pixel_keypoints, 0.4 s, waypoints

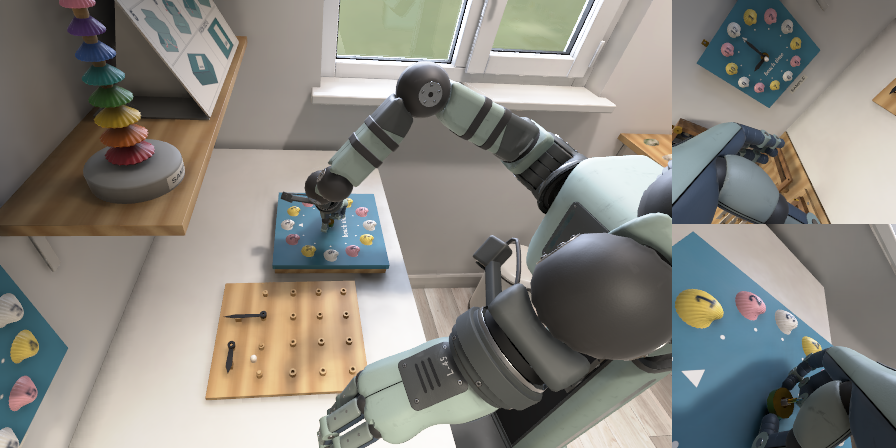R -15 2 948, -6 77 63, 38 -56 73, 18, tips 14 17 91, 15 58 91, 5 37 54, -8 35 49. L 43 170 321, -6 74 67, 98 -8 18, 81, tips 13 10 103, 18 -89 104, 3 -89 105, -11 -90 102. Base. Camera 672, 7 -74 -67

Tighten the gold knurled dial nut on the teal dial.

R496441501495504505490494498t500501499i499501500m500499508r500499506 L576684500 B500500500
